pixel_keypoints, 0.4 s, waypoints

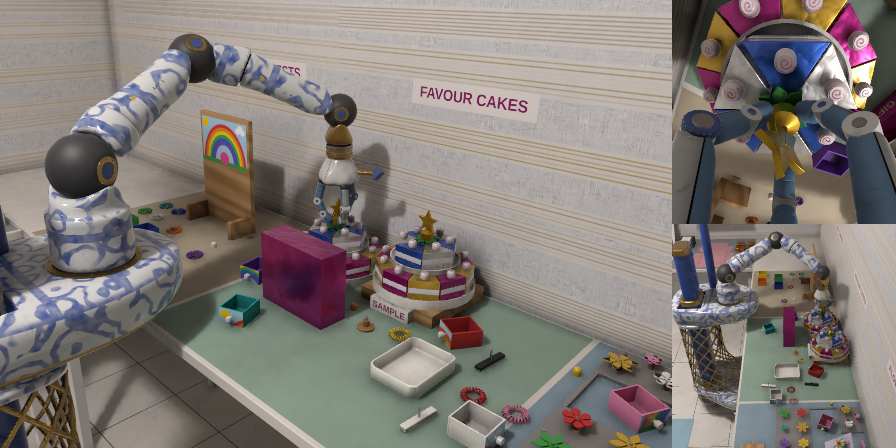R 5 -15 1377, -1 92 39, -67 28 -69, 21, tips 0 -19 146, 16 9 146, -16 9 146. Base. Camera 1391, 2 -93 -36

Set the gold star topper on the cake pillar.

R502414500505482505498493495t500498500i501500500m499500500 B500500500
